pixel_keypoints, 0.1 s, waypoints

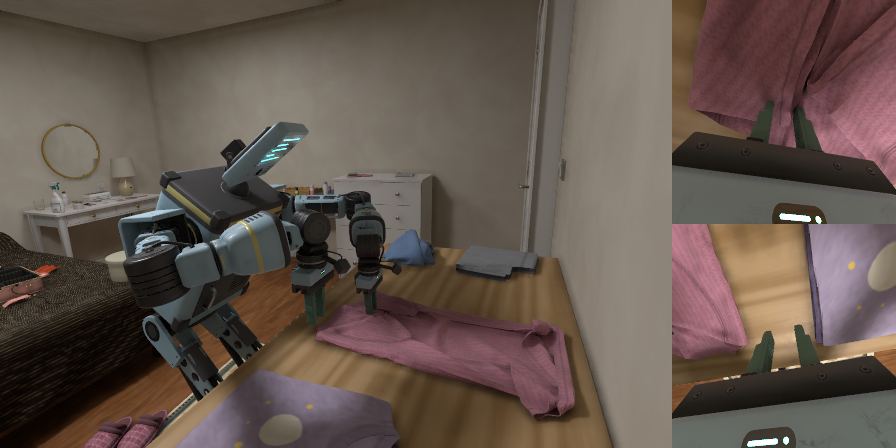R -45 207 847, 5 97 23, -43 23 -87, 30. L 111 264 1172, 8 95 29, -42 29 -86, 28. Base. Camera 1333, -4 -97 -24

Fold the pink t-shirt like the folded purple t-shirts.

R476559501 L532573498531629502536620495 B500500500
